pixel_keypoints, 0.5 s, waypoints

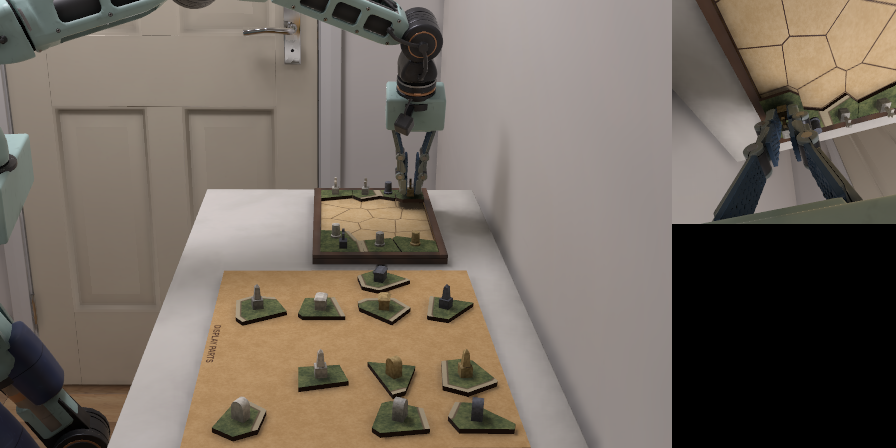R 130 -74 1584, 0 78 63, -100 -1 2, 11. Base. Camera 553, 1 -93 -36

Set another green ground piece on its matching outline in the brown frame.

R578357504581443504566443504 B500500500
